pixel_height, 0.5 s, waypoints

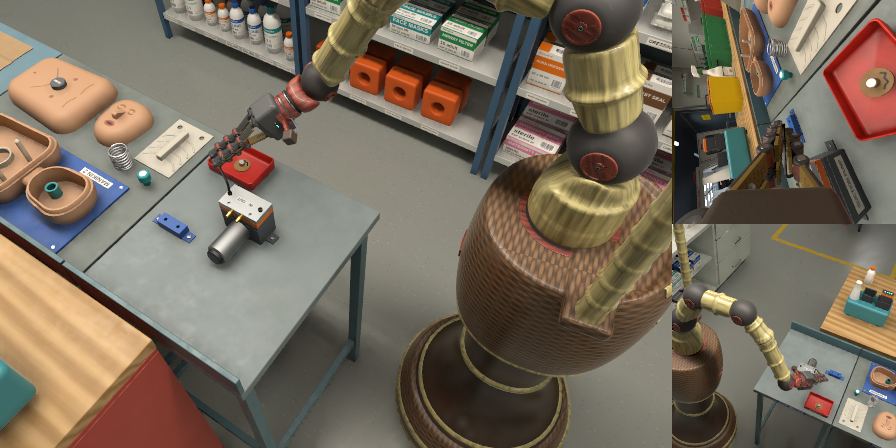R -261 884 819, -81 50 -32, 45 87 21, 4. Base. Camera 1017, 0 81 58, 100 1 0

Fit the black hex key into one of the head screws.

R219154141499499500496 B500500500
